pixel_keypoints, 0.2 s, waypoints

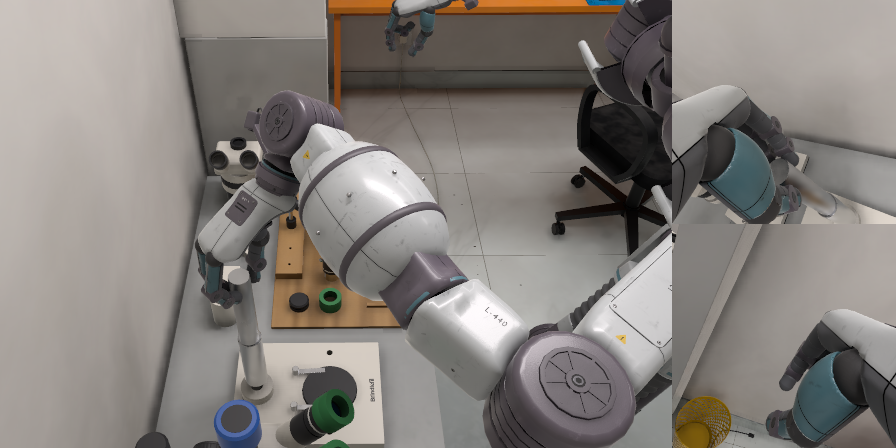R 165 -436 1636, -17 68 71, -97 -24 -1, 15, tips 22 33 154, 23 83 155, 9 55 93. L -139 83 955, 0 71 70, 70 -50 51, 21, tips 22 -34 153, 35 -75 155, 9 -76 154. Base. Camera 1893, 0 -71 -70

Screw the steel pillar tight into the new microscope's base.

R579169500574238500558232500t500500500i500500500m500500500 L393494498411575494396591502t505471491i496519493m499512494 B500500500
